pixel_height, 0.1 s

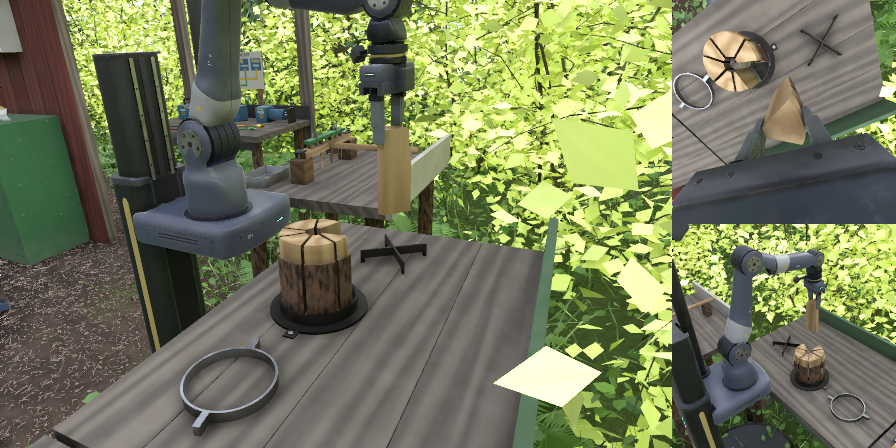R 88 154 828, 0 100 0, 61 0 79, 51. Base. Camera 497, -2 37 93, 100 4 0

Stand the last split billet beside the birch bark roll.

R364133345500537500489 B500500500
